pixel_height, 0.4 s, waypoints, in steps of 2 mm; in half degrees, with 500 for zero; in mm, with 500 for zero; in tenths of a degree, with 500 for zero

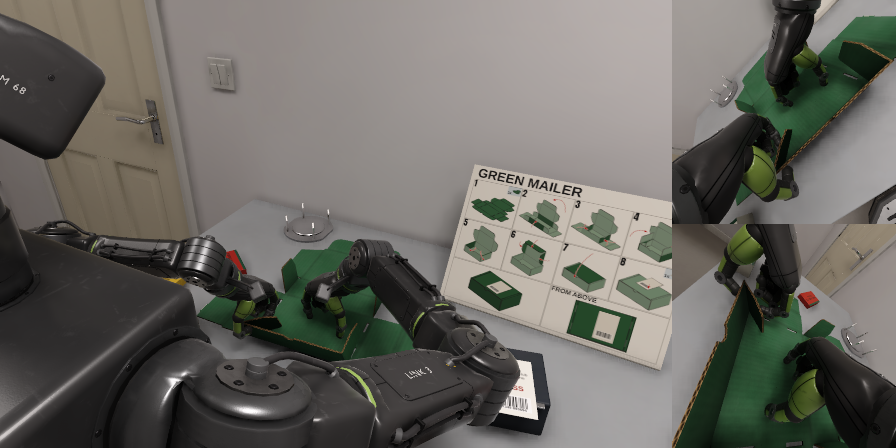R -32 651 730, 0 100 0, -74 0 68, 46, tips 15 5 124, 16 88 125, 6 44 73, -10 40 65, -21 39 59. L -160 630 693, -6 100 -5, -56 -7 -82, 20, tips 16 -21 106, 17 -68 107, 6 -44 73, -10 -40 64, -22 -39 58. Base. Camera 1488, -1 50 87, 100 1 0

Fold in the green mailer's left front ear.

R325330410496500497502t500499500i499501501m500500500l500500500 L261328428500500500496t500497499i500503499m500500496r500500496l501499497 B500500500
